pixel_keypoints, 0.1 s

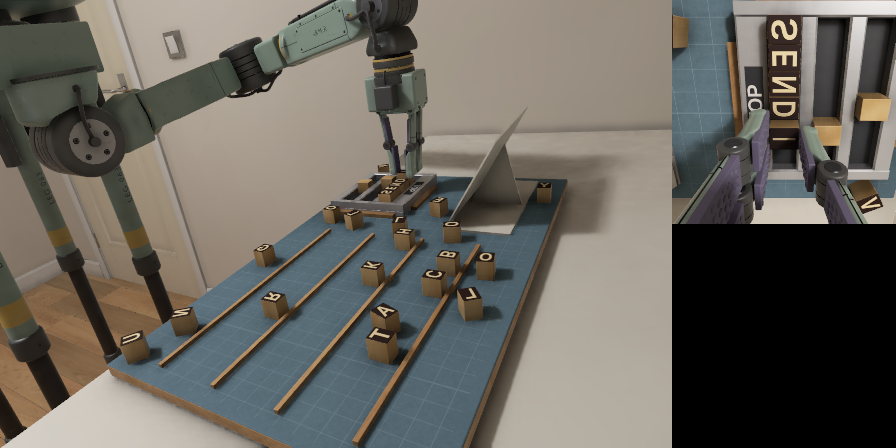R 115 -102 760, 16 91 39, -84 -8 54, 21. Base. Camera 295, -16 -91 -39

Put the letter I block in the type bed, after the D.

R559306501576414504558413498
